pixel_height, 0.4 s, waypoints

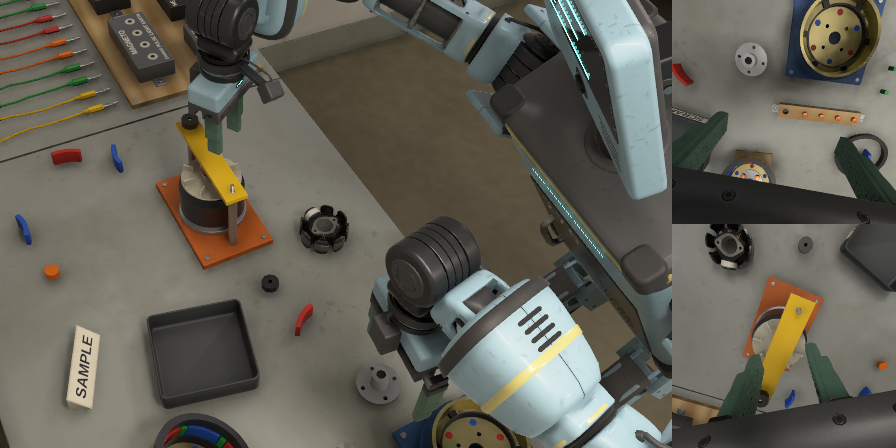R -91 807 836, -1 100 1, -42 0 -91, 44. L 147 811 466, -1 100 0, 41 1 -91, 110. Base. Camera 1029, 7 76 64, 100 -9 0

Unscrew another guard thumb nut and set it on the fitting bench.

R192102203500578500500 L398366218
